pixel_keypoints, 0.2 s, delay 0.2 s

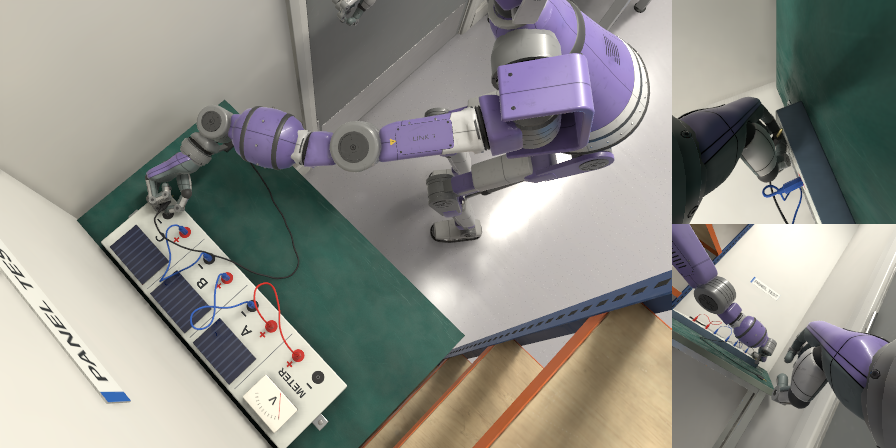R 15 -445 1213, -55 74 37, -39 16 -91, 11, tips 18 29 106, 18 66 108, 6 44 74, -10 40 66. L -353 -16 1134, -8 99 8, 99 9 -10, 0, tips 16 -41 104, 19 -50 106, 7 -45 62, -10 -43 56. Base. Camera 1123, -1 -29 -96

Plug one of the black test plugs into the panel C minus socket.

R537135500508204503502199498t500500500i500500500m500500500r500500500 L334402502336488502327487502t505478485i505520484m500500501r500501501 B500500500
